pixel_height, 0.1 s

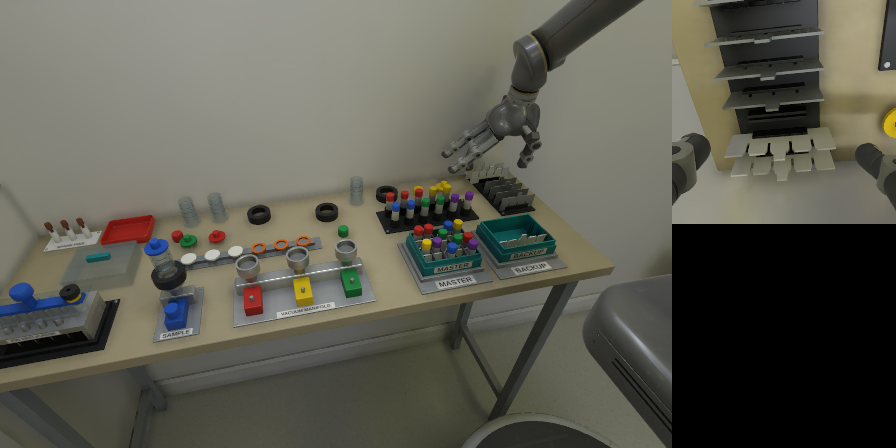R 397 482 840, -2 99 16, -100 -1 -5, 116, tips 0 -71 176, 30 123 158, 0 68 178, -30 124 157. Base. Camera 554, -2 62 78, 100 4 0

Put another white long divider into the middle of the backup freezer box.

R492164052502483501501t500499500i500503497m500501500r500500500 B500500500
